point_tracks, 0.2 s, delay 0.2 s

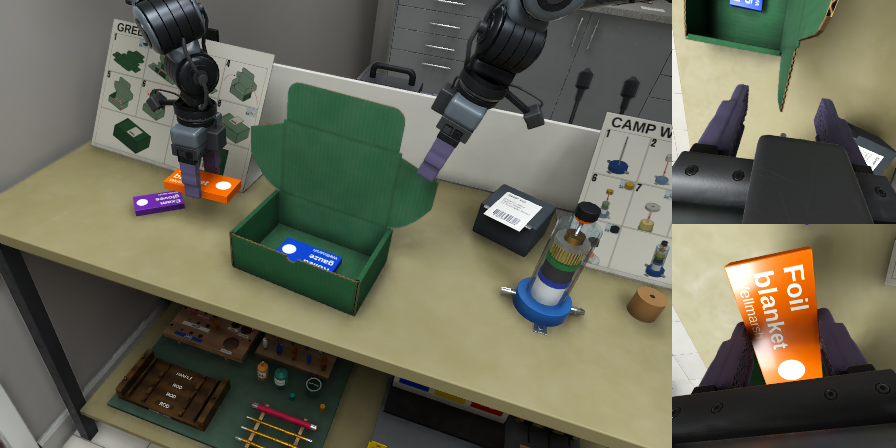R -246 -79 866, -9 79 61, 28 -57 78, 60. L 157 -101 745, -33 67 67, 43 -53 73, 66. Base. Camera 599, 8 -79 -61
0: (195.9, 120.2, 0.793)
1: (190.8, 191.2, 0.835)
2: (212.4, 169.8, 0.897)
10: (473.7, 95.8, 0.664)
11: (440.8, 148.6, 0.776)
12: (426.2, 171.8, 0.713)
base: (0.000, 0.000, 0.000)

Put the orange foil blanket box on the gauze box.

0: (256.8, 135.3, 0.764)
1: (247.1, 207.2, 0.808)
2: (268.2, 184.9, 0.868)
10: (473.8, 95.9, 0.664)
11: (440.9, 148.8, 0.776)
12: (426.2, 171.9, 0.713)
